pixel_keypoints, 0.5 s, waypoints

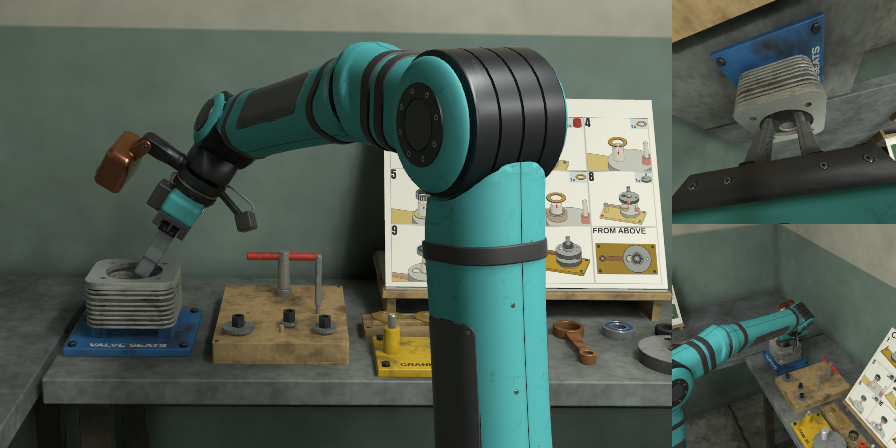R -260 55 1358, -55 80 24, -4 26 -97, 30. Camera 1354, 2 -97 -26

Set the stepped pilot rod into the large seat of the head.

R371414489331512492322527492
